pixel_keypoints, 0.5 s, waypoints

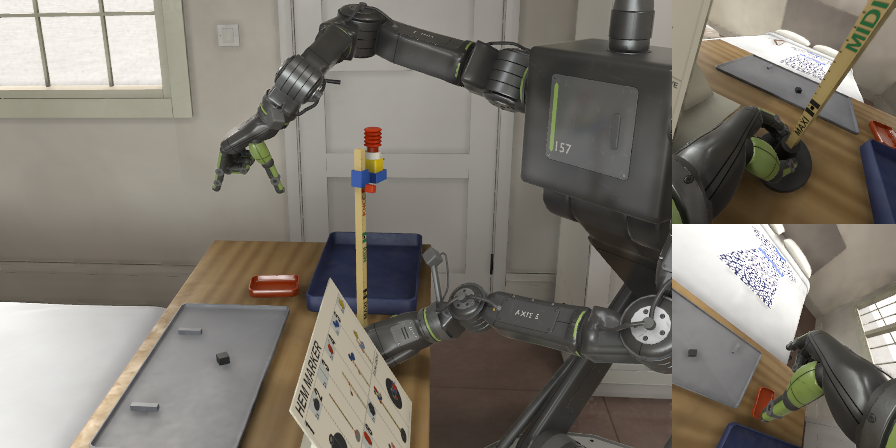R -158 -67 1386, 4 85 52, -99 -5 15, 71, tips 15 -12 123, 16 103 125, 6 44 74, -10 40 66, -22 39 60. L 49 208 1364, -39 34 86, 85 -22 47, 29, tips 15 -24 124, 25 -67 125, 7 -70 125, -10 -43 56, -22 -42 51. Base. Camera 712, -3 -93 -35

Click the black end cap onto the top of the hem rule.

R404363504437456503385453504t500500500i500502500m501500500r500500500l501500500 L559654501535673499519681504t502467488i497519494m499516495r500500500l501500500 B500500500
